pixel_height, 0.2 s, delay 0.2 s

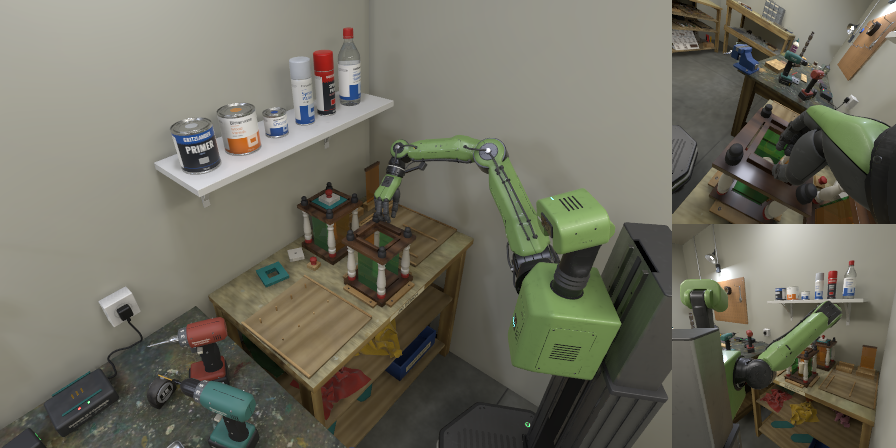R 142 804 1148, 6 99 -14, -68 -6 -73, 21, tips 15 28 124, 24 64 125, 6 65 125, -10 40 66. Base. Camera 1067, -3 58 81, 100 5 0

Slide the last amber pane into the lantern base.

R387212277503499507505t500498500i500503500m500503500r500500500 B500500500
